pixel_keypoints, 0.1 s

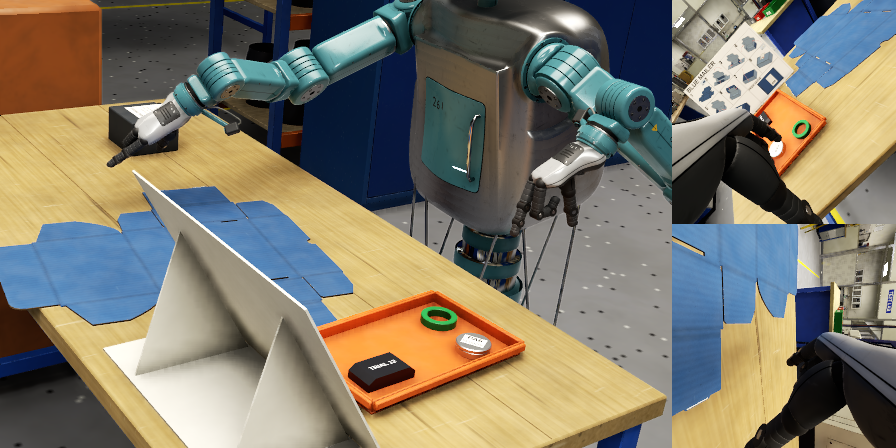R -373 -131 1917, -54 48 69, -64 30 -71, 72, tips 15 -12 123, 15 106 124, 6 44 75. L 327 1 1605, -9 91 40, 86 -13 49, 72, tips 15 12 123, 16 -105 124, 6 -44 75. Base. Camera 765, 9 -91 -40

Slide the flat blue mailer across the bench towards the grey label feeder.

R327334497331399491292413496t500500500i500500500m500500500 L719392500726494499684505501t500500500i500500500m500500500 B500500500
